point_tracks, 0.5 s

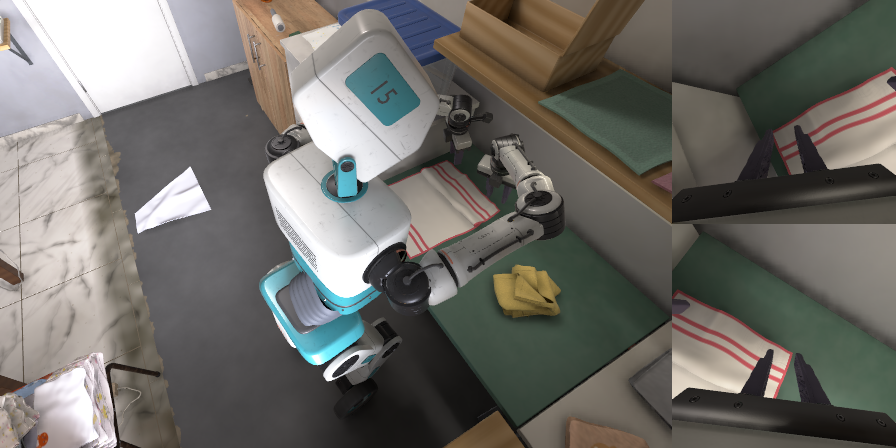R 529 -92 1208, 28 44 85, 75 45 -48, 39. L 429 -244 1318, 23 38 90, 15 90 -42, 39. Base. Camera 1452, -4 -58 -81
0: (499.8, 174.8, 1.105)
1: (487.6, 191.2, 1.222)
2: (504.9, 198.7, 1.194)
10: (456.8, 135.0, 1.210)
11: (457.1, 161.5, 1.306)
12: (452.4, 148.1, 1.330)
base: (0.000, 0.000, 0.000)

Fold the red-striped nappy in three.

0: (503.2, 172.3, 1.101)
1: (487.0, 193.2, 1.212)
2: (506.2, 196.5, 1.192)
10: (460.0, 133.1, 1.203)
11: (453.9, 161.0, 1.300)
12: (454.9, 147.2, 1.322)
